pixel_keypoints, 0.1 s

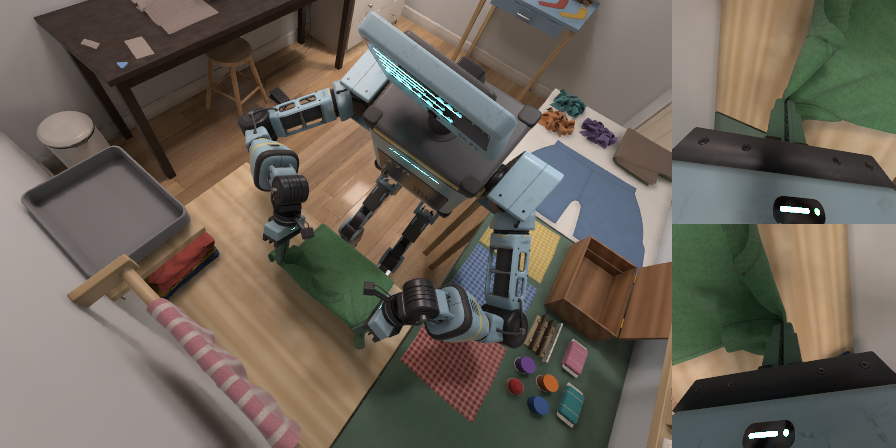R -152 90 835, -20 83 52, -52 36 -77, 3. L 57 267 776, -58 51 63, 51 -38 78, 2. Base. Camera 1709, 14 -46 -87

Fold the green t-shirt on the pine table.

R449493500448544504440551496 L554632500522651496520657504 B546500500
